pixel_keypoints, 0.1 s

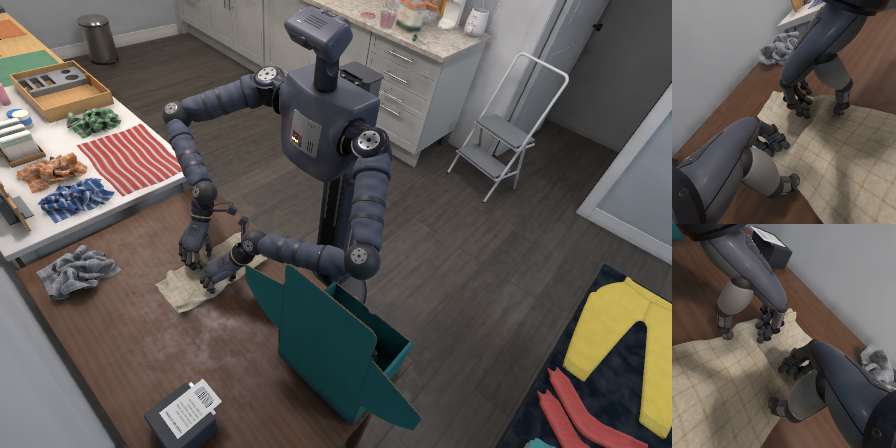R -426 117 1289, -1 73 68, -33 64 -69, 41, tips 15 18 124, 21 71 125, 4 76 125, -12 72 121, -28 71 109. L -357 174 1244, -14 63 77, 95 -12 28, 41, tips 15 -17 124, 21 -71 126, 5 -76 125, -13 -72 122, -28 -74 109. Base. Camera 1057, 11 -70 -71

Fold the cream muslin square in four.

R359515503372545501363561506t500504500i500495500m500496500r500496500l500495500 L382552503394581502377585504t500495500i500506500m499503501r500505500l500505500 B500500500
